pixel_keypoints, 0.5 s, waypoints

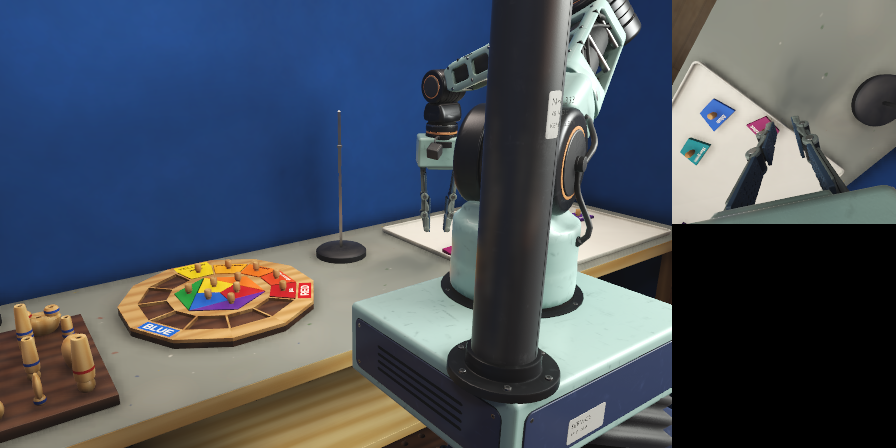R 215 -7 1212, 1 95 32, -100 -1 6, 29. Base. Camera 448, -2 -95 -30

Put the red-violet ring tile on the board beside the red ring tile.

R623425525632504525610507518
